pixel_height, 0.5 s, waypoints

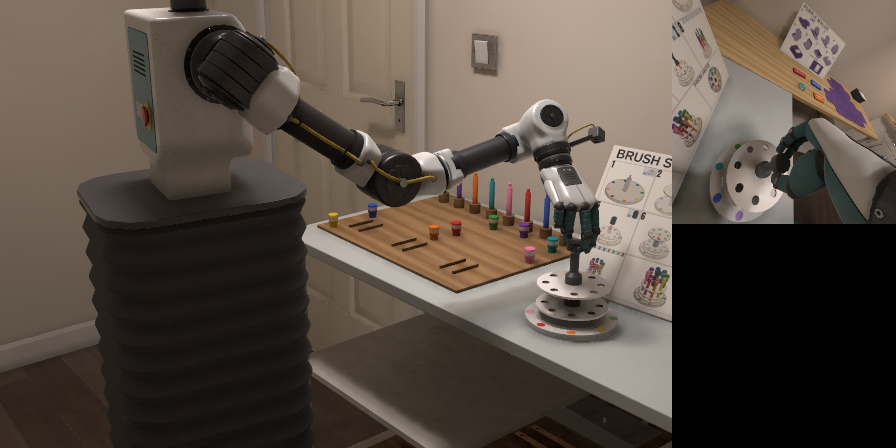R 410 536 1442, 0 100 1, 29 0 -96, 27, tips 14 25 124, 23 67 125, 5 67 125, -10 43 56, -22 41 51. Base. Camera 691, -1 32 95, 100 3 0

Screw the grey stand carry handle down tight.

R575243154499380500507t500497500i500504500m501504500r500498506l500498505 B500500500
